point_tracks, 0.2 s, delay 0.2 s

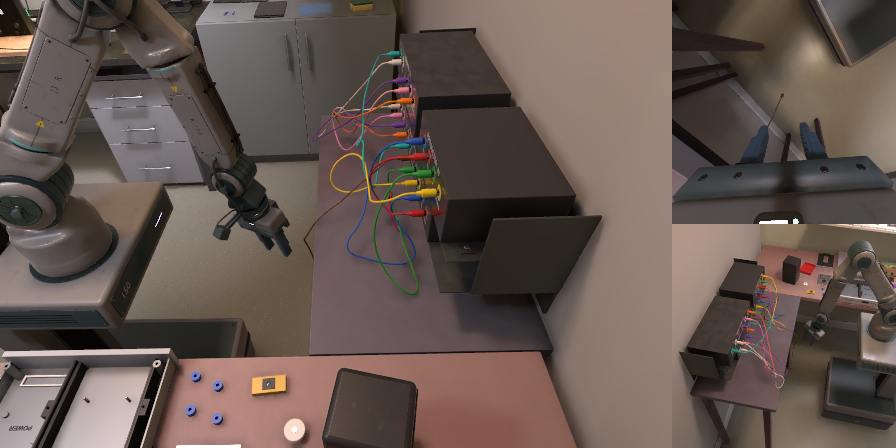R -133 53 937, 27 66 70, -81 -24 54, 44. Base. Camera 1427, -4 -71 -70
0: (255.2, 210.2, 0.853)
1: (287.1, 250.0, 0.919)
2: (266.5, 242.5, 0.954)
base: (0.000, 0.000, 0.000)

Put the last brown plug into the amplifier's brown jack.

0: (240.9, 245.7, 0.919)
1: (283.6, 275.1, 0.966)
2: (275.1, 261.4, 1.017)
